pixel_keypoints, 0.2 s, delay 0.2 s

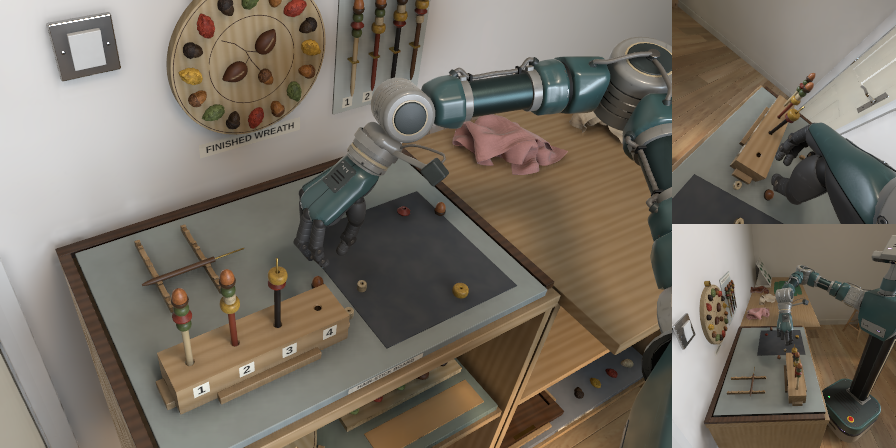R -6 39 913, -5 74 67, -85 31 -42, 18, tips 15 31 124, 24 64 125, 6 64 125, -10 40 66, -22 39 60. Base. Camera 785, 5 -74 -67

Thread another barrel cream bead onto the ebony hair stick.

R524471585530554578507569578t500498500i500500500m500500501r500500500l500500500 B500500500
